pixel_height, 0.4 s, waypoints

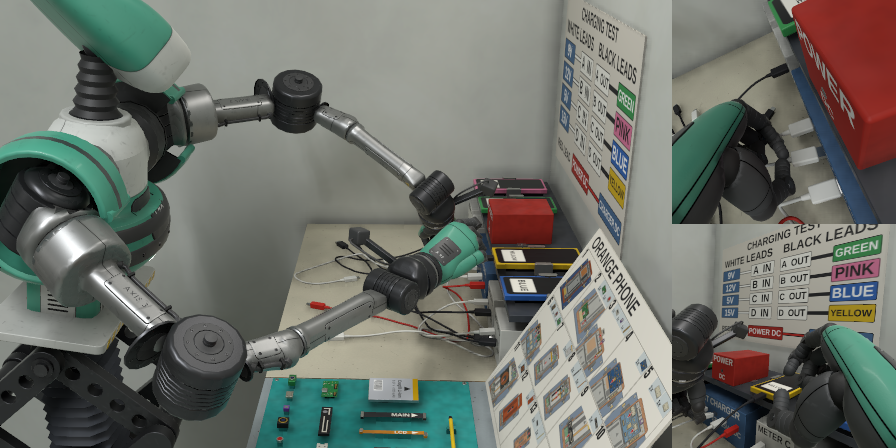R 191 537 1256, 30 48 82, 70 -70 15, 7, tips 17 31 106, 18 63 107, 6 43 74, -10 40 66, -21 39 60. L 225 673 1478, 27 96 -5, 0 -5 -100, 0, tips 16 -40 106, 19 -53 110, 7 -45 63, -10 -44 55, -22 -42 50. Base. Camera 714, -1 36 93, 100 2 0

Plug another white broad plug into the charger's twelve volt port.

R459247177i500499500m500500501r500499500l500500500 L460267041500498500500t505482488i505520483m500500500r500500500l500500500 B500500500
